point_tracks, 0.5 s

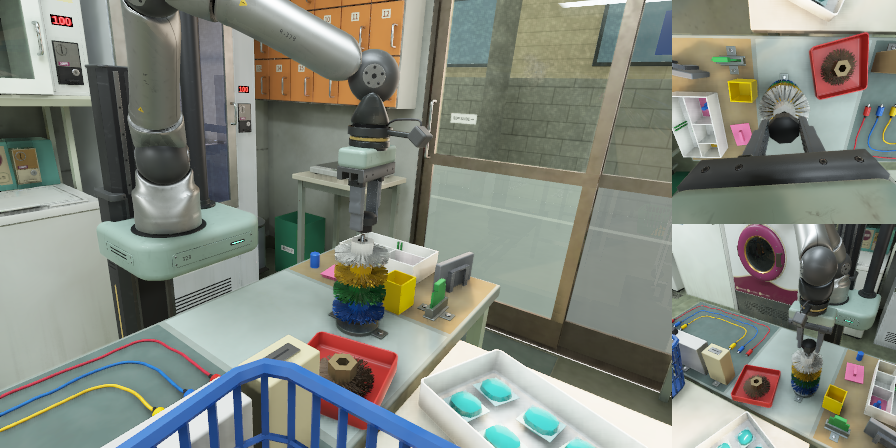R 47 -8 665, -4 95 31, -54 24 -81, 41. Camera 399, 4 -95 -31
0: (368.1, 145.8, 0.628)
1: (371.7, 214.4, 0.690)
2: (354.0, 222.8, 0.640)

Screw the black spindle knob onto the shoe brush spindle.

0: (367.6, 153.7, 0.631)
1: (370.2, 221.9, 0.689)
2: (354.9, 229.3, 0.648)
